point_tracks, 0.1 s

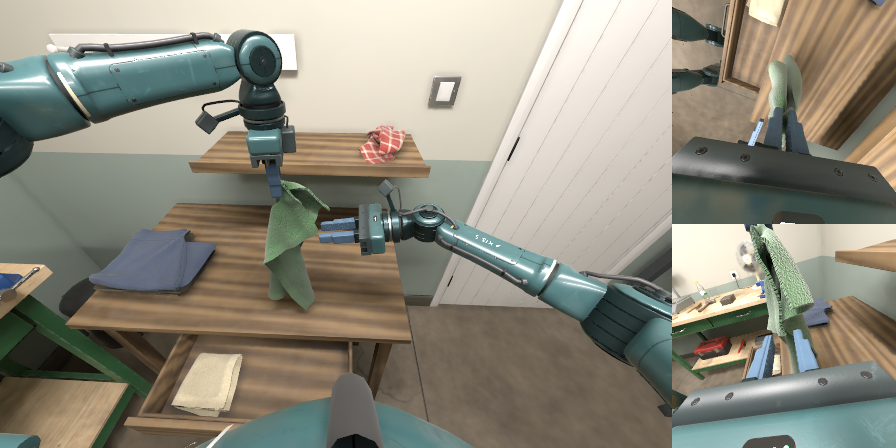R -21 17 535, -98 9 17, 7 -63 77, 27. L -113 -67 475, 0 77 64, -12 -64 76, 7. Base. Head 3 40. Camera 1436, 0 -76 -64
0: (381.9, 225.9, 0.514)
1: (324.1, 238.5, 0.516)
2: (326.4, 223.9, 0.553)
10: (264.4, 123.6, 0.397)
11: (276.0, 184.3, 0.485)
12: (275.2, 191.8, 0.464)
base: (0.000, 0.000, 0.000)
head: (0.052, 0.700)

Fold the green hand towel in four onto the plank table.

0: (380.8, 226.1, 0.515)
1: (323.0, 238.6, 0.517)
2: (325.3, 224.0, 0.553)
10: (264.3, 123.3, 0.397)
11: (275.9, 184.4, 0.484)
12: (275.2, 191.2, 0.465)
